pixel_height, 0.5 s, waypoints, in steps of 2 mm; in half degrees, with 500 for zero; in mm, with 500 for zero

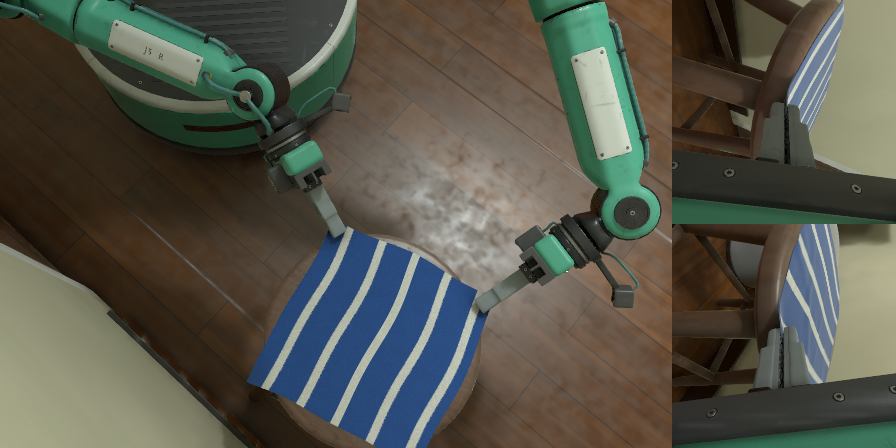R -4 837 250, 48 43 -76, 24 -90 -36, 2. L 199 841 147, -77 41 -49, -35 -91 -22, 2. Camera 1299, 0 96 29, 100 0 0

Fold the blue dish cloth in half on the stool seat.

R337213249517506493498 L494290247513483493498
